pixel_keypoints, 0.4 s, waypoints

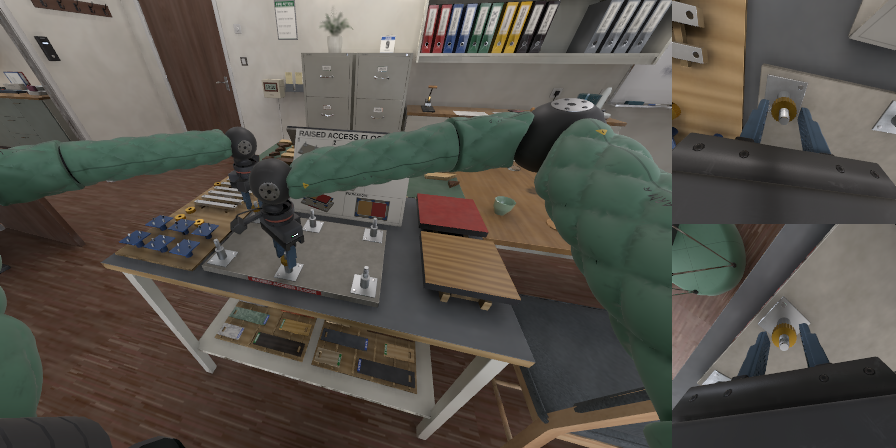R -125 84 563, -1 80 60, -68 -44 58, 41. L -270 -59 756, 0 80 60, 96 16 -21, 40. Base. Camera 457, 0 -80 -60

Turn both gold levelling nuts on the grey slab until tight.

R443490503462547539438550468 L411423502428468529411476473 B500500500
